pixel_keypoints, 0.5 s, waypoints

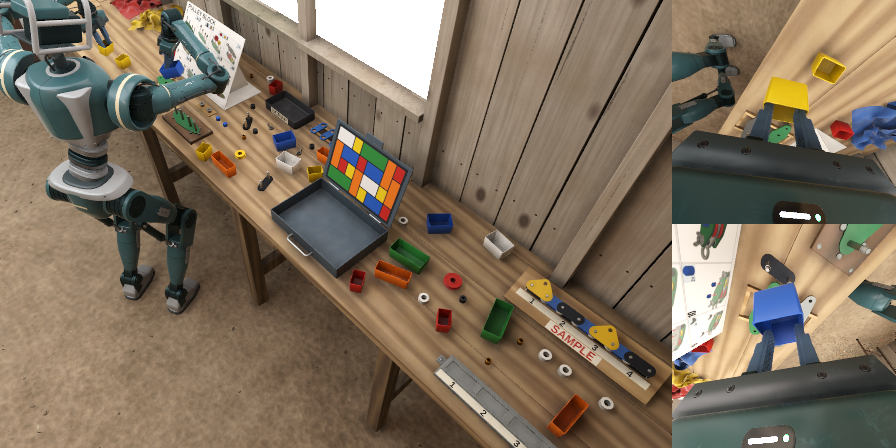R -676 -648 1974, -31 57 76, -13 77 -62, 29. L -977 -765 2069, 17 68 72, 38 -71 58, 29. Base. Camera 1274, 1 -64 -77

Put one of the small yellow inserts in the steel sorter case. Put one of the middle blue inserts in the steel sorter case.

R349232472348270471354281469 L237203464257243465242247470 B500500500
